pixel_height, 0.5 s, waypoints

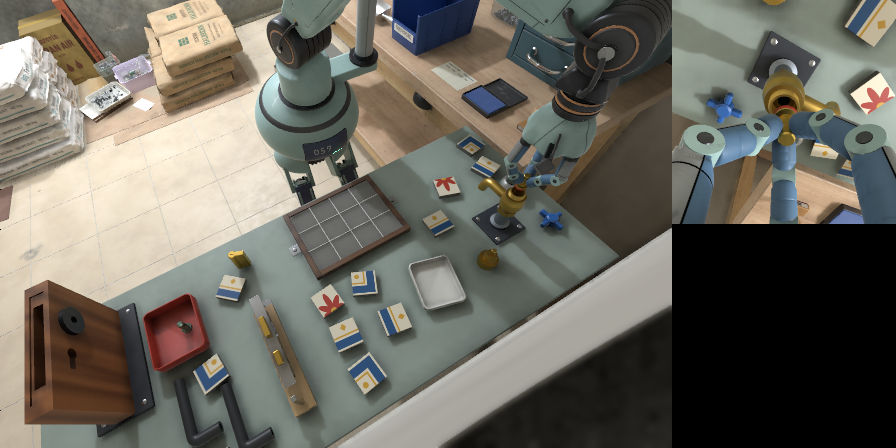R 303 479 377, -1 100 1, -46 -1 89, 6, tips 0 -10 146, 11 6 146, -9 5 146. Base. Camera 642, -7 85 53, 100 9 0

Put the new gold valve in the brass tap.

R526180154500500500494t500510495i486492491m512493492 B500500500
